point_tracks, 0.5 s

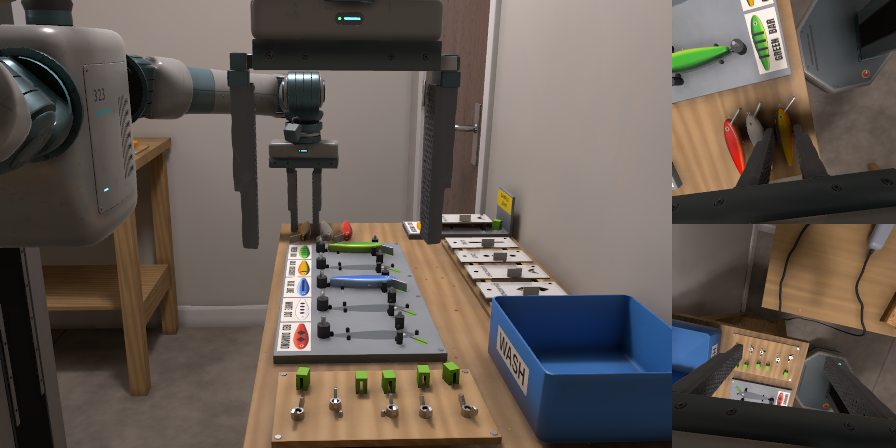R 5 3 462, -1 96 28, -99 2 -11, 128. L -61 3 1178, 0 96 28, -100 -2 4, 31. Base. Camera 350, 0 -96 -28
0: (343.4, 65.8, 0.428)
1: (435.0, 224.5, 0.470)
2: (244.4, 228.7, 0.454)
10: (303.4, 164.1, 1.144)
11: (291.4, 224.1, 1.179)
12: (317.0, 224.5, 1.177)
base: (0.000, 0.000, 0.000)

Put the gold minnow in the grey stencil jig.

0: (343.1, 65.7, 0.428)
1: (434.8, 224.5, 0.470)
2: (244.1, 228.7, 0.454)
10: (303.3, 167.8, 1.146)
11: (291.3, 227.6, 1.181)
12: (316.9, 228.0, 1.179)
